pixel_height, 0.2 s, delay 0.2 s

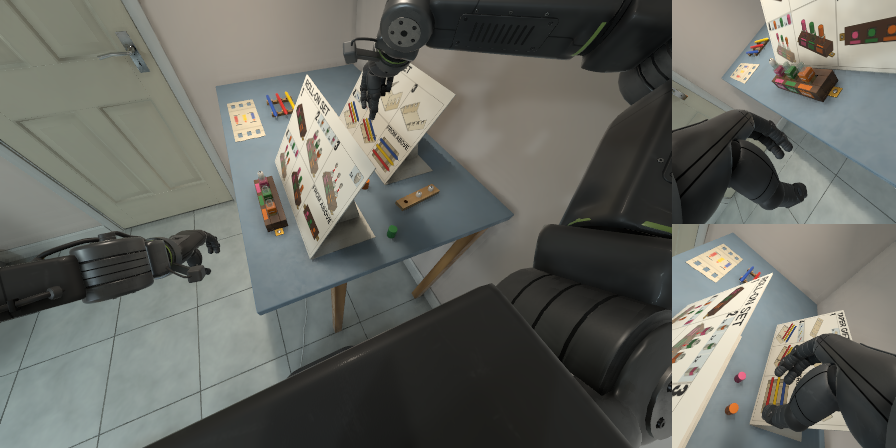R 73 251 480, 1 100 -1, -13 1 99, 32, tips 12 17 105, 20 62 105, 5 62 105, -8 33 55, -18 33 50. L -272 440 215, 0 100 0, 5 0 -100, 36, tips 13 -15 104, 20 -63 105, 6 -63 105, -8 -34 55, -18 -32 50. Base. Camera 539, 0 82 58, 100 0 0

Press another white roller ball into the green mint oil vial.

R403139210500499500499t500500500i500499500m500499500r500500500l500500500 L209259099500500500499t500500500r500500500l501500500
